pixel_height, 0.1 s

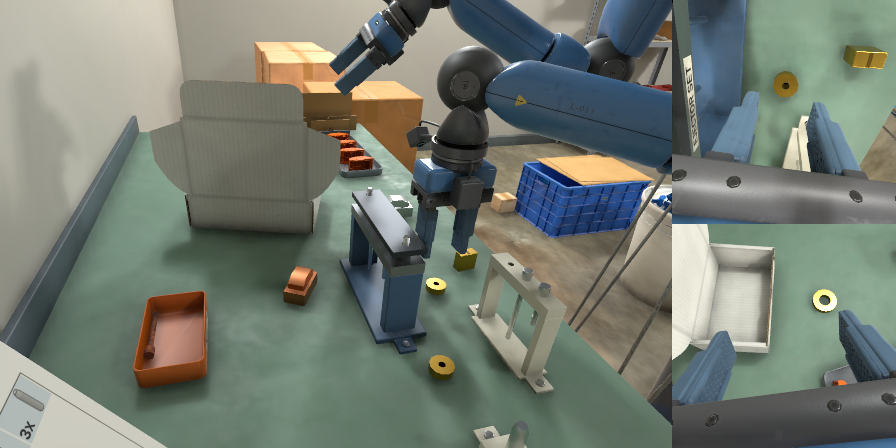R 14 147 839, -72 69 4, -11 -17 98, 94. L 160 315 513, 0 100 -1, 97 0 24, 45. Base. Camera 399, 2 49 87, 100 -3 0

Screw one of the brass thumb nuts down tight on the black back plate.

R340074252 L439262052500500500500 B500500500
